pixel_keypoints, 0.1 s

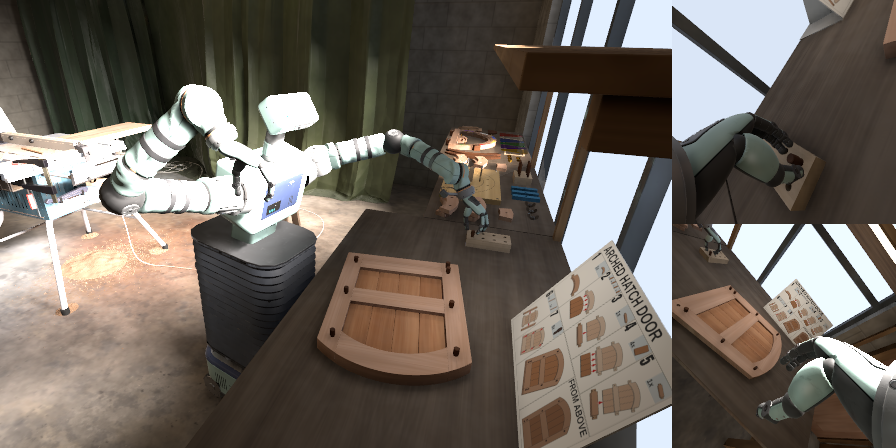R -176 -66 821, -2 90 43, 96 13 -25, 59, tips 12 3 104, 18 75 105, 3 75 105. L 474 18 1330, -1 90 43, -75 -29 59, 26, tips 13 -20 105, 20 -59 105, 6 -59 105. Base. Camera 641, 1 -90 -43

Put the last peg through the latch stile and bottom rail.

R413369500402449499433456501t500499500 L641462503630507500639512505t500498500i500501500m500501500 B500500500
